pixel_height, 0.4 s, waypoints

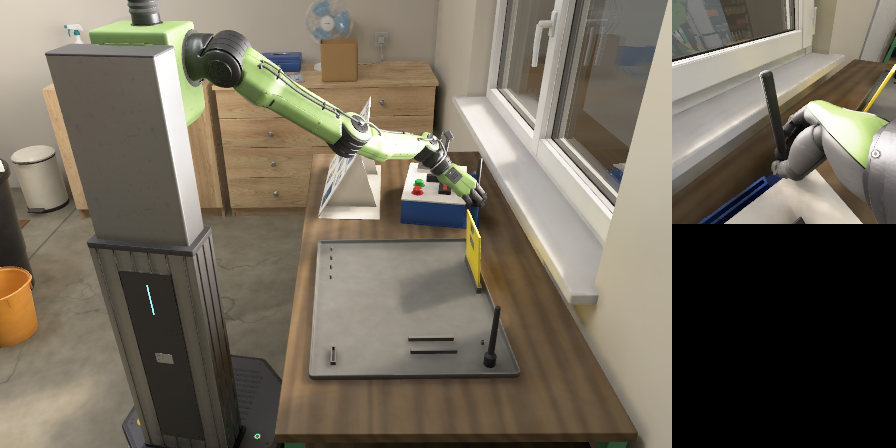R 393 730 1427, 51 79 33, 47 7 -88, 29, tips 15 25 124, 24 69 125, 6 69 125, -10 40 66. Base. Camera 825, -1 49 87, 100 2 0

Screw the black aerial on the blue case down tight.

R475197093490480498502t500500500i500500500m500500500r500500500 B500500500
